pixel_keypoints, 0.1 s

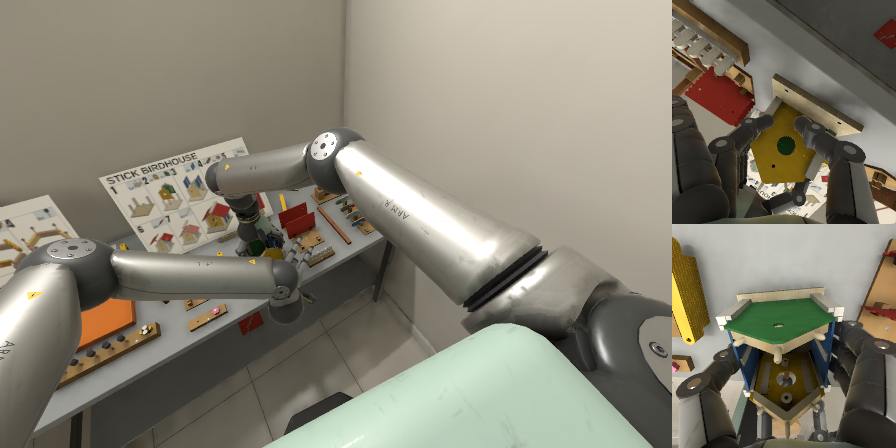R -234 83 755, 0 67 74, 73 -51 46, 89, tips 0 -54 145, 23 51 147, 0 52 146, -23 51 146. L -160 139 730, -23 -14 96, -63 77 -4, 22, tips 0 20 145, 23 -101 131, 0 -19 146, -23 -102 130. Base. Camera 682, 0 -67 -74

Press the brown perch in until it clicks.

R416500500413550504438526496t500531498i500488500m500470497r500489500 L446584508440573507451553507t500501500i500497498m500499500r500501501 B500500500
